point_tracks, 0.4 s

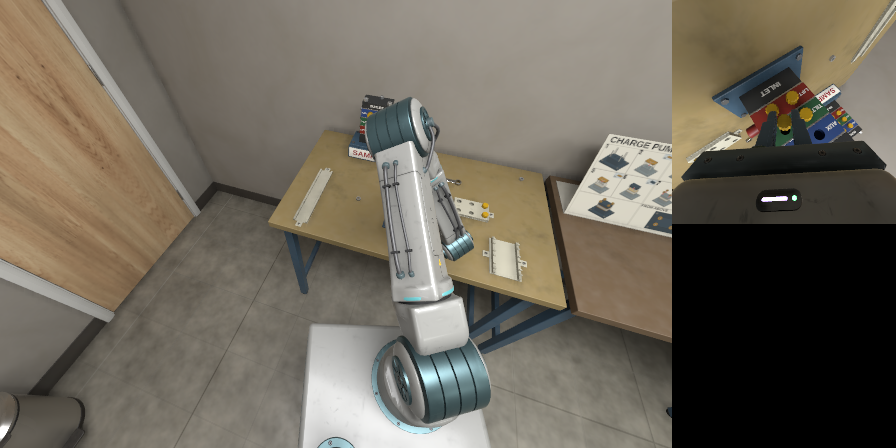R 276 -11 876, -11 -27 96, -81 -53 -24, 20. Base. Camera 808, 0 -59 -80
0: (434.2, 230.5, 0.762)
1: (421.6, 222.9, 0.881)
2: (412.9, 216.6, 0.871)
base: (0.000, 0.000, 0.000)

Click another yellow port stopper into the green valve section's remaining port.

0: (437.1, 224.3, 0.766)
1: (421.6, 216.8, 0.884)
2: (417.3, 213.7, 0.879)
